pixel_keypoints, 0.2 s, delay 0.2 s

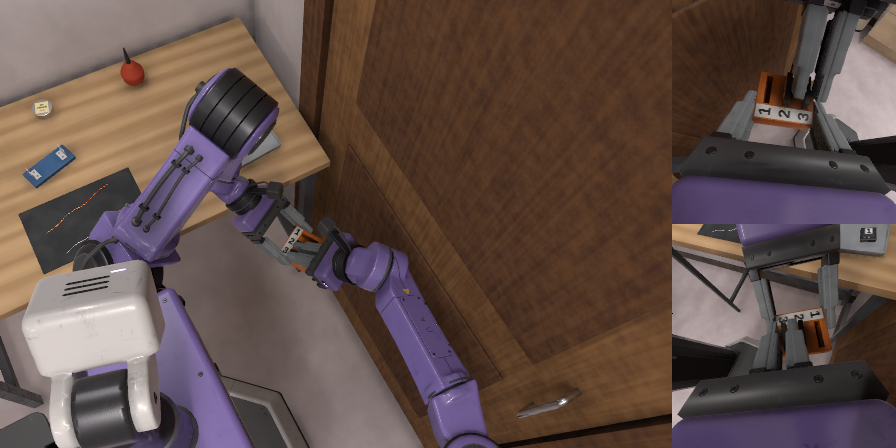R -70 55 1139, -70 -10 71, 50 -78 39, 12. L -81 38 1173, 63 63 45, -50 78 -38, 68. Camera 2002, 8 -39 -92

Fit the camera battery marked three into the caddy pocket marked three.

R512549470 L413466501445547503466500500
